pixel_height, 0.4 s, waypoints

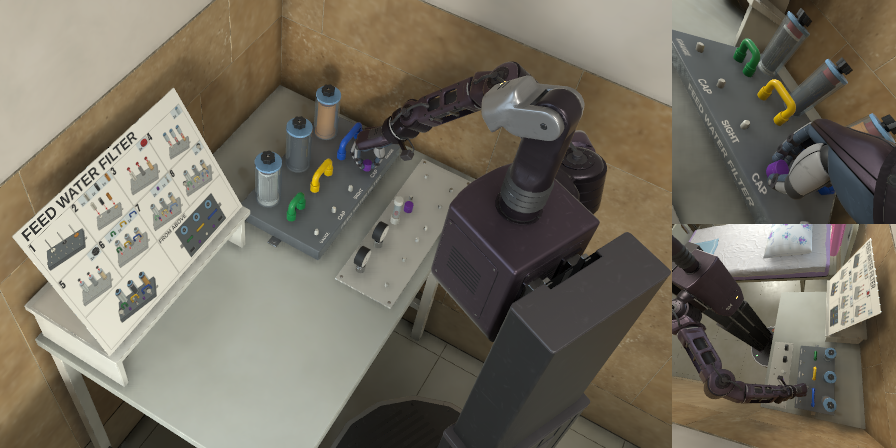R 169 1420 1239, 2 100 3, -98 2 19, 14, tips 13 24 104, 20 49 105, 6 53 106, -8 36 47, -19 35 43. Base. Camera 1475, 5 80 60, 100 -7 0

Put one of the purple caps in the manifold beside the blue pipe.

R366164049499500501486t500506499i499498499m499497499r500500500l500500500 B500500500
